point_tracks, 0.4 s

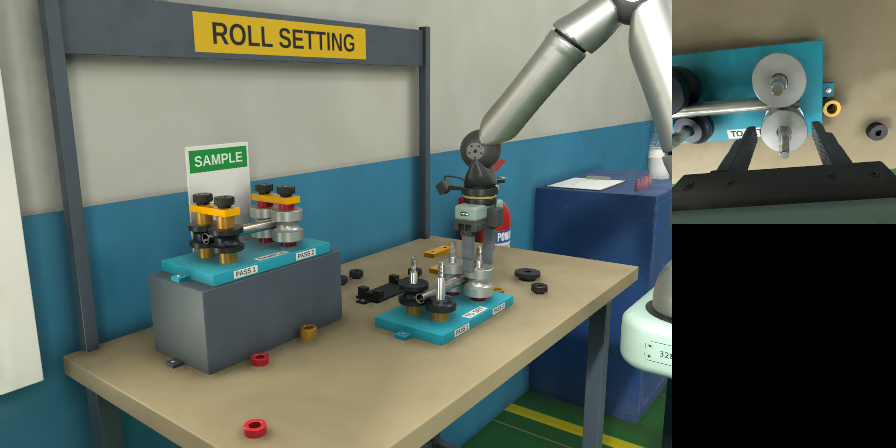R 284 76 1194, 3 98 20, 67 -17 72, 66. Base. Camera 1272, -3 -98 -20
0: (478.5, 201.6, 1.170)
1: (466.3, 265.6, 1.163)
2: (487.8, 256.4, 1.225)
base: (0.000, 0.000, 0.000)

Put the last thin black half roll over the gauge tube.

0: (488.0, 162.6, 1.182)
1: (475.9, 225.8, 1.175)
2: (496.9, 218.7, 1.237)
